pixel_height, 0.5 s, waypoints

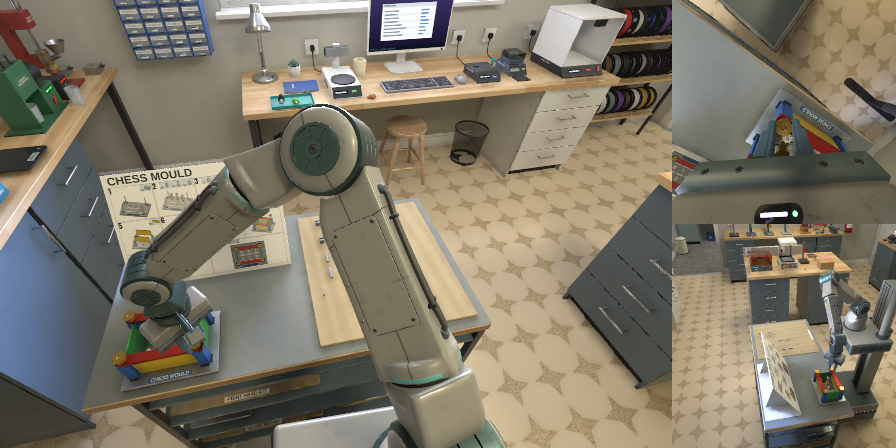R -290 647 306, 0 100 0, -61 0 -79, 22. Base. Camera 747, 0 71 71, 100 0 0

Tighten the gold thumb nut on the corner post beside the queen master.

R193341099500628500478 B500500500
